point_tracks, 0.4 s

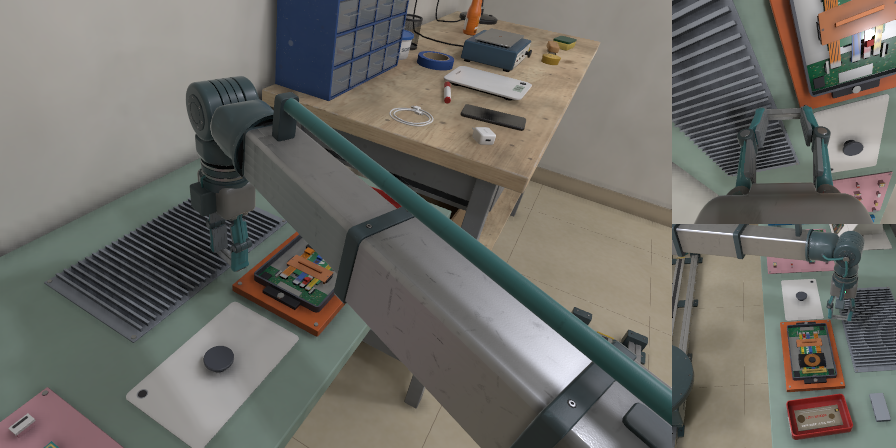R -162 41 698, -11 80 59, 69 49 -54, 43. Camera 509, 10 -80 -58
0: (225.4, 182.2, 0.627)
1: (216.7, 239.5, 0.715)
2: (240.0, 261.1, 0.681)

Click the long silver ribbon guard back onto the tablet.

0: (291.5, 195.7, 0.620)
1: (273.7, 255.7, 0.700)
2: (301.9, 270.7, 0.680)
